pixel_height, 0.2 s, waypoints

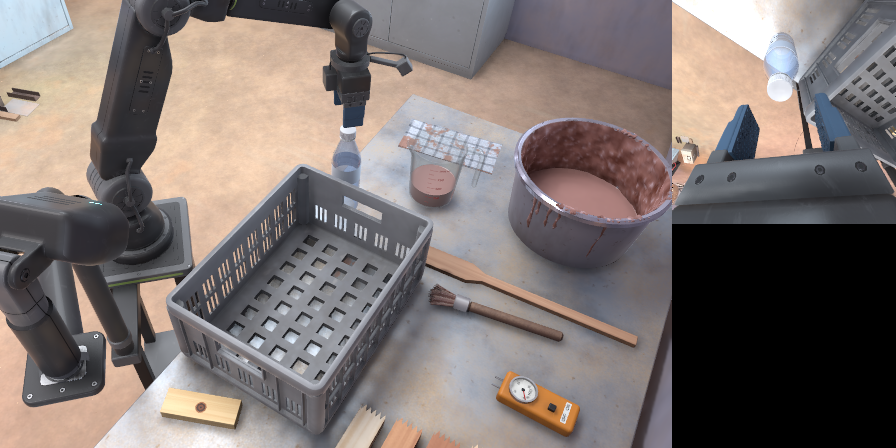R 40 687 922, 1 100 0, 23 0 -97, 62. Camera 955, 2 74 67, 100 -2 0

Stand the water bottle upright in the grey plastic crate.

R347108267500500500500
